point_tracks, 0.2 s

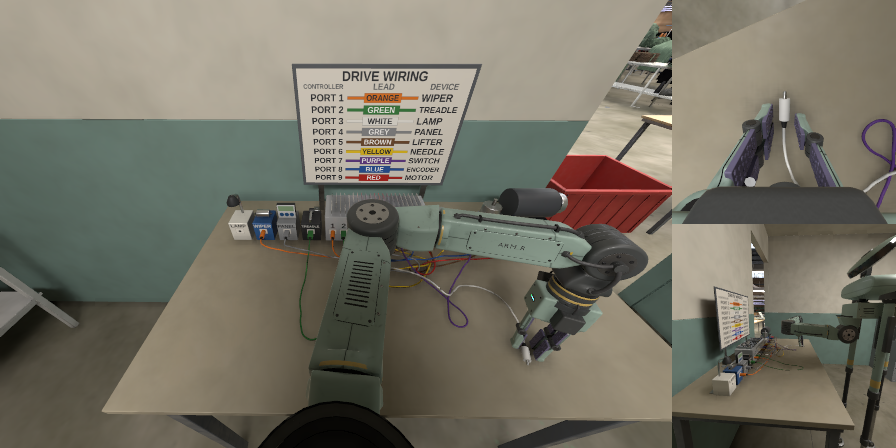R 407 252 501, -5 85 52, -93 -23 28, 28. Base. Head 0 40. Camera 538, 0 -77 -64
0: (558.3, 304.0, 0.438)
1: (540.6, 346.4, 0.494)
2: (514.5, 338.1, 0.507)
base: (0.000, 0.000, 0.000)
head: (0.000, 0.697)

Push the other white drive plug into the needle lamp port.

0: (557.0, 303.2, 0.442)
1: (539.5, 345.4, 0.498)
2: (513.7, 337.1, 0.511)
